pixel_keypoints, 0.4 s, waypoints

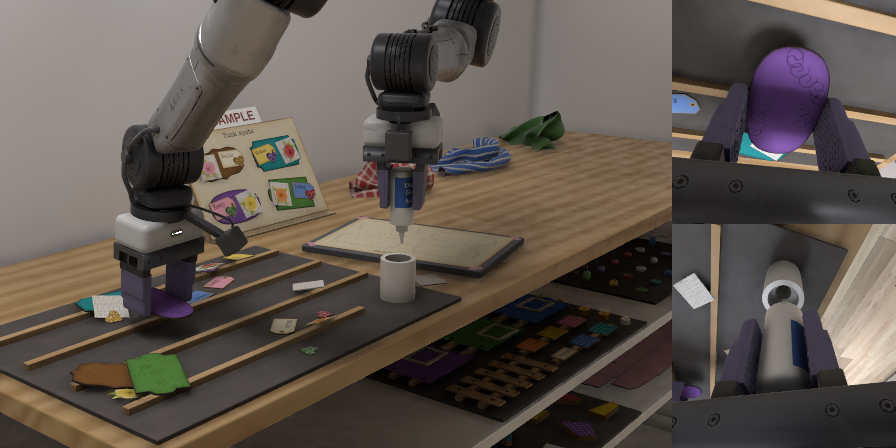R 86 -35 1277, 0 97 26, 98 6 -21, 31. L -212 84 1176, -9 94 33, -62 21 -75, 55. Base. Camera 441, 0 -97 -26

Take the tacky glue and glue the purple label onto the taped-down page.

R614305599596429596628431597 L326461500300615502345592499 B500500500
